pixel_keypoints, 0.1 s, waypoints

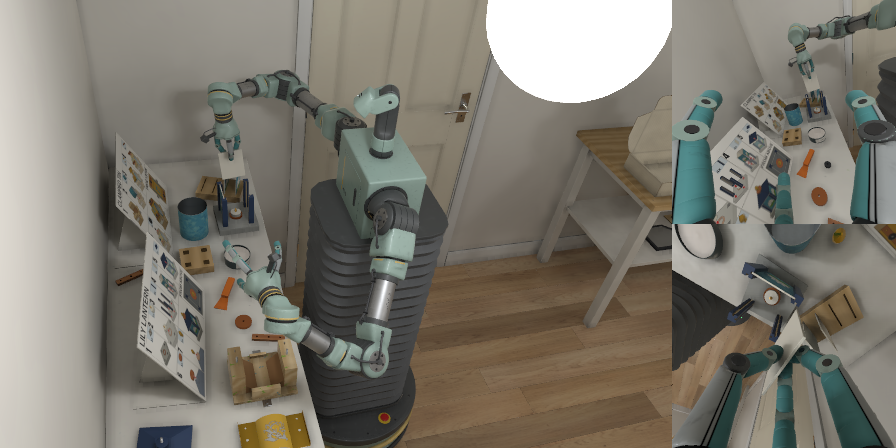R -368 -239 2125, 2 74 68, -30 -64 71, 0, tips 0 -9 147, 6 5 146, -6 5 146. L -229 89 1596, -43 -56 71, 89 -39 23, 142, tips 0 82 147, 71 -41 147, -71 -41 147. Base. Camera 1491, 9 -76 -65

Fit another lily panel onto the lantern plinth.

R389355503t500515492i485490489m514491490 L428592500 B500500500
